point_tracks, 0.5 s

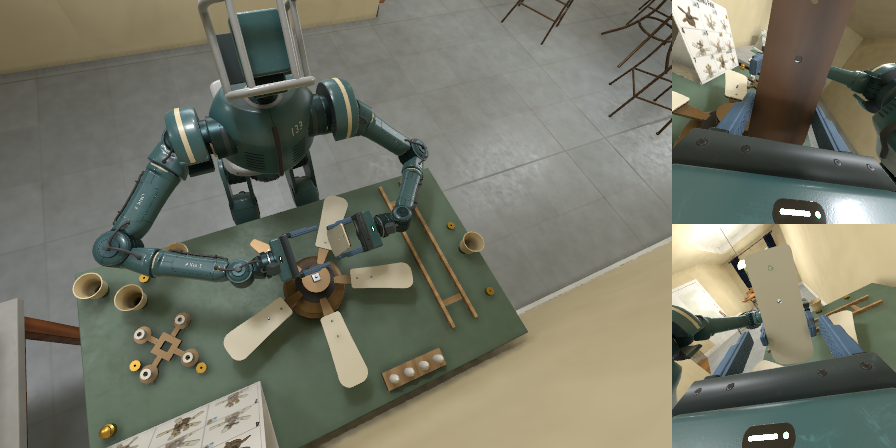R -44 61 827, 92 -30 25, 34 93 -11, 90. L 1 49 872, -92 31 -25, -34 -93 11, 76. Base. Camera 1024, 11 -42 -90
0: (274.4, 261.0, 0.796)
1: (311.4, 226.4, 0.833)
2: (325.3, 265.6, 0.821)
10: (373.4, 227.3, 0.902)
11: (329.4, 224.6, 0.877)
12: (341.2, 256.8, 0.866)
base: (0.000, 0.000, 0.000)

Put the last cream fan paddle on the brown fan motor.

0: (284.0, 257.4, 0.803)
1: (320.3, 223.3, 0.839)
2: (334.1, 262.1, 0.827)
10: (373.4, 227.3, 0.902)
11: (330.1, 226.2, 0.877)
12: (340.6, 255.1, 0.867)
